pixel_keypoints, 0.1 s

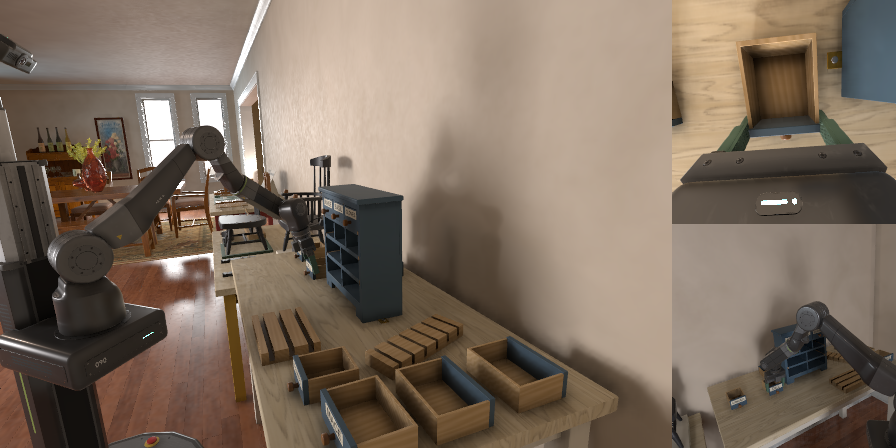R -87 156 1342, 27 92 28, 32 19 -93, 88. Base. Camera 1252, -4 -98 -21

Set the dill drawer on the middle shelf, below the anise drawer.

R466515499472554495479565503
